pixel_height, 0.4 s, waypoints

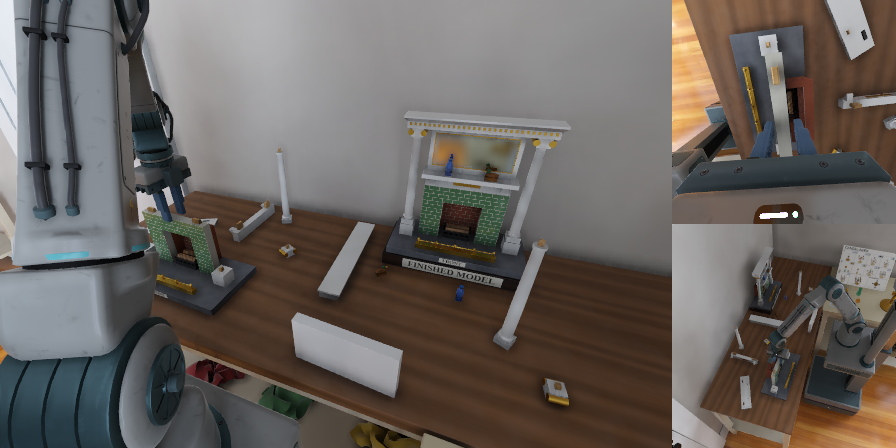R -378 356 644, -1 100 1, 42 0 91, 28. Base. Camera 525, -1 52 85, 100 2 0

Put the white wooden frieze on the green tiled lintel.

R186197187500529499500 B500500500
